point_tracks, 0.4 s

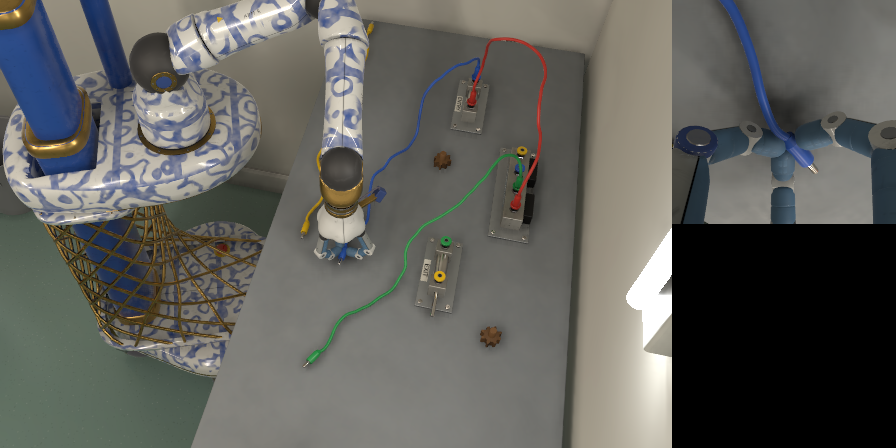R 9 54 1387, 0 58 82, 12 81 -57, 5, tips 0 -7 132, 17 8 131, -5 2 132. Base. Camera 1174, 0 -58 -82
0: (340.1, 214.5, 1.289)
1: (338.9, 245.3, 1.394)
2: (340.5, 255.9, 1.380)
3: (0.000, -0.007, 0.132)
4: (0.017, 0.008, 0.131)
5: (-0.005, 0.002, 0.132)
base: (0.000, 0.000, 0.000)

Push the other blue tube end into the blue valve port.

0: (345.1, 195.5, 1.263)
1: (347.2, 231.1, 1.365)
2: (351.0, 238.8, 1.353)
3: (0.000, 0.006, 0.121)
4: (-0.002, -0.001, 0.118)
5: (0.014, -0.008, 0.114)
